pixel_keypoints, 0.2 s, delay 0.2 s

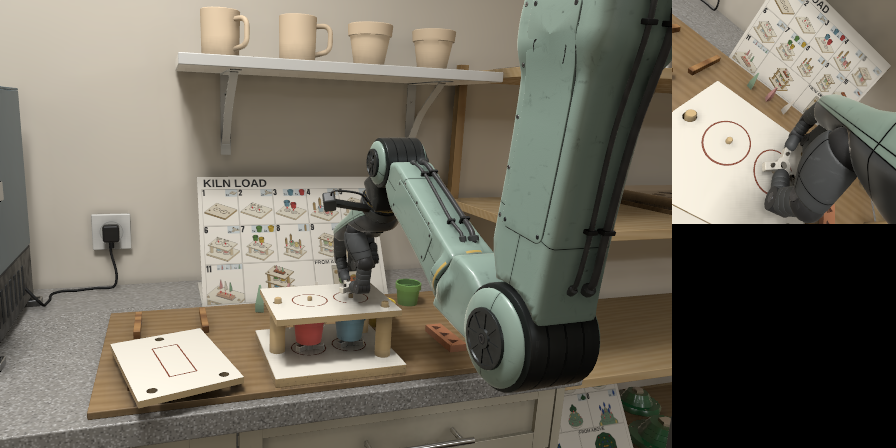R 27 112 947, -3 98 20, -29 -20 94, 17, tips 22 31 129, 23 81 130, 8 54 76, -14 51 67. Base. Camera 426, 4 -98 -20

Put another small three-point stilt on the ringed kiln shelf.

R517499501517604509513598494t500502499i501496498m500499501r500500500 B500500500
